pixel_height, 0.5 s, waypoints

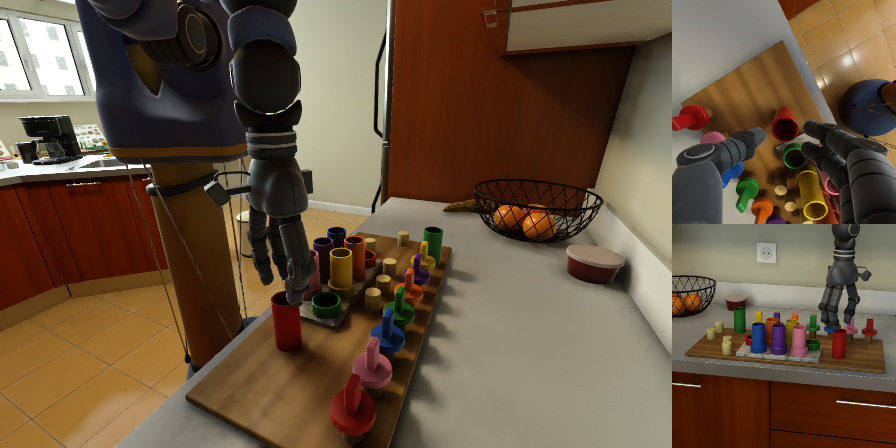R -79 236 387, 0 100 0, -52 0 86, 47, tips 0 -36 177, 15 34 178, -15 34 178. Base. Camera 365, -1 37 93, 100 2 0

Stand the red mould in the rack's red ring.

R285295101500500500501t500500500i500500500m500500500 B500500500
